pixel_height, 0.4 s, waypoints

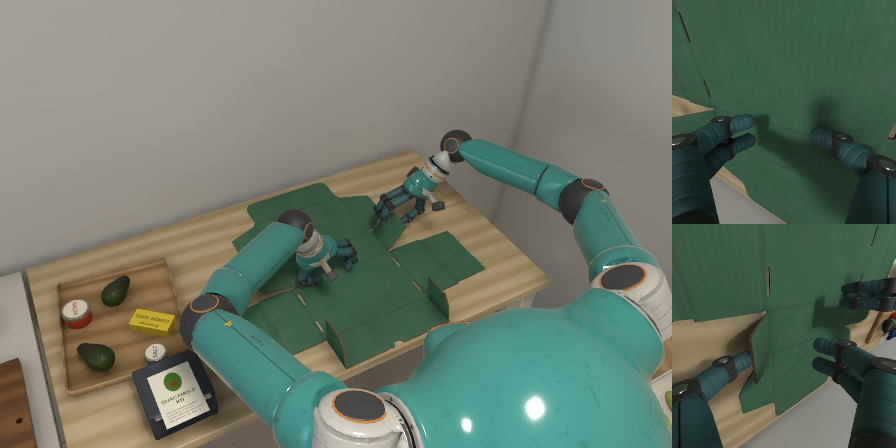R 154 956 1074, -56 81 -15, -68 -56 -47, 61, tips 0 -40 138, 12 38 139, -12 38 139. L 19 1002 949, 34 88 34, -82 45 -36, 57, tips 0 36 136, 12 -38 138, -12 -38 138. Base. Camera 1028, 2 67 74, 100 -3 0

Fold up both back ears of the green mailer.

R372222084495498512499t500501500i500500500m500500500 L332272022500500499506t500505503i500500500m500500500 B500500500
